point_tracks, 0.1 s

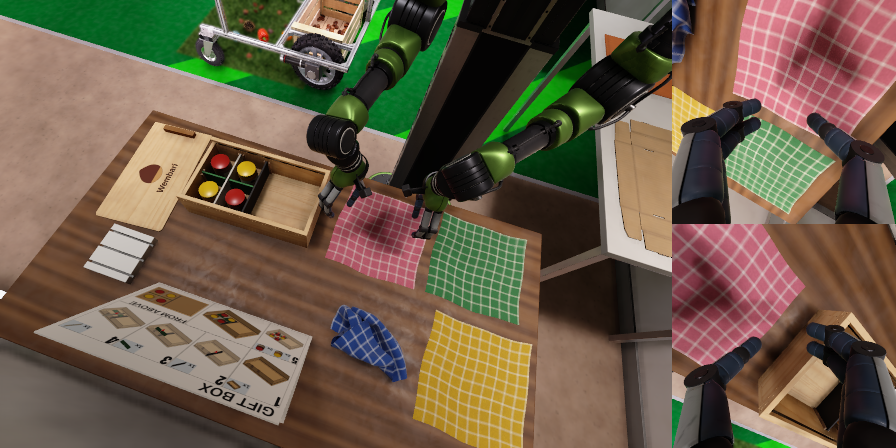R 10 -46 783, -18 64 74, -82 33 -48, 49, tips 0 -34 145, 12 33 147, -12 33 146. L 214 -1 794, -17 64 75, 2 -76 65, 50, tips 0 34 145, 12 -33 146, -12 -33 146. Base. Camera 813, 7 -41 -91
0: (348.7, 168.9, 0.694)
1: (349.6, 201.1, 0.800)
2: (327.8, 209.1, 0.767)
3: (0.000, -0.034, 0.145)
4: (0.012, 0.033, 0.147)
5: (-0.012, 0.033, 0.146)
10: (436.2, 189.8, 0.703)
11: (414.8, 212.8, 0.816)
12: (419.0, 233.3, 0.771)
13: (0.000, 0.034, 0.145)
14: (0.012, -0.033, 0.146)
15: (-0.012, -0.033, 0.146)
base: (0.000, 0.000, 0.000)

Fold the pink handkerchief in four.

0: (352.8, 173.3, 0.715)
1: (352.3, 202.3, 0.824)
2: (334.5, 213.8, 0.786)
4: (0.012, 0.032, 0.147)
10: (436.9, 196.9, 0.714)
11: (417.4, 217.9, 0.829)
12: (419.0, 238.6, 0.784)
13: (0.000, 0.035, 0.145)
